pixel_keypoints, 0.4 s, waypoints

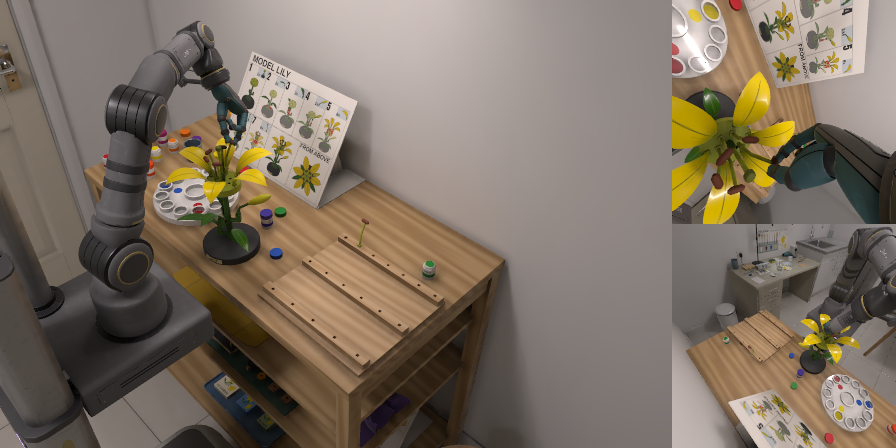R -229 -186 1346, -3 99 -14, 75 11 65, 0, tips 18 35 104, 19 52 105, 5 28 64. Base. Camera 1022, 0 -77 -64

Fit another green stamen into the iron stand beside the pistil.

R396295499391374503399376503t501506497i499494498m500500500 B500500500
